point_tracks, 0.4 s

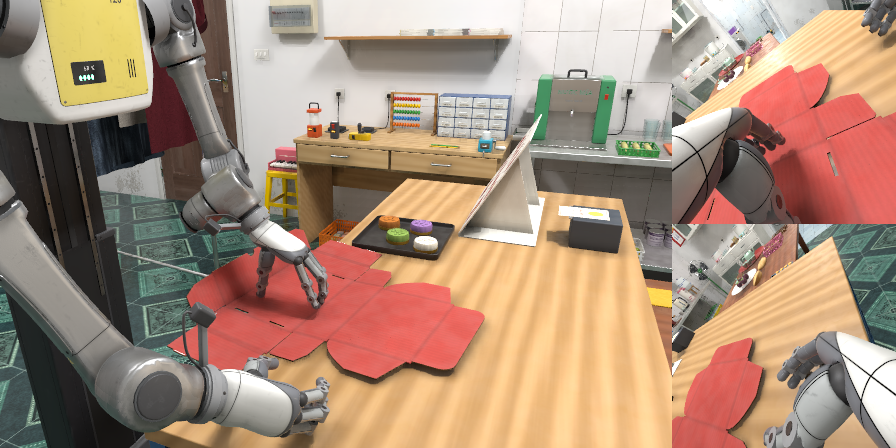R -57 212 722, 22 1 98, 86 46 -20, 56, tips 13 15 134, 25 87 135, 6 87 136, -12 88 131. L -93 140 995, 4 94 34, -95 -7 30, 104, tips 9 10 133, 25 -111 135, 6 -113 135, -11 -113 131. Base. Camera 1366, -1 -94 -35
0: (263.3, 403.0, 0.605)
1: (271.1, 360.9, 0.730)
2: (317.1, 389.4, 0.715)
3: (0.013, 0.015, 0.134)
4: (0.025, 0.087, 0.135)
5: (0.006, 0.087, 0.136)
6: (-0.012, 0.088, 0.131)
10: (282.0, 237.8, 0.954)
11: (257.8, 292.3, 1.014)
12: (317.2, 299.2, 0.977)
13: (0.009, 0.010, 0.133)
14: (0.025, -0.111, 0.135)
15: (0.006, -0.113, 0.135)
16: (-0.011, -0.113, 0.131)
base: (0.000, 0.000, 0.000)

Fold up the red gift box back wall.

0: (286.1, 403.4, 0.613)
1: (290.0, 358.7, 0.737)
2: (335.1, 388.8, 0.723)
5: (0.007, 0.086, 0.135)
10: (287.3, 232.2, 0.999)
11: (264.9, 283.5, 1.064)
12: (319.7, 292.3, 1.017)
13: (0.008, 0.009, 0.133)
14: (0.025, -0.112, 0.135)
15: (0.007, -0.114, 0.135)
